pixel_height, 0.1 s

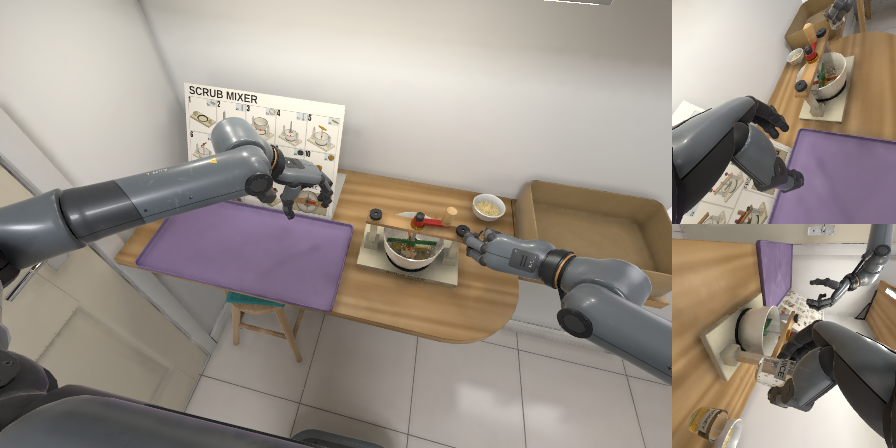R 308 557 372, 9 60 79, -99 -6 16, 39, tips 16 18 124, 26 73 125, 6 74 124, -14 43 56. L -61 540 459, 0 100 -1, -85 -1 -52, 62, tips 16 -7 123, 27 -86 125, 6 -86 125, -13 -40 66. Base. Head 11 53. Camera 710, 0 80 61, 100 0 0

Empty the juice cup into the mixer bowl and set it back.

R492255109506505496485t501513498i499493499m500493498r500500500 L307205170500500500501t500500500i500500500m500500500r500499499 B500500500 E499500
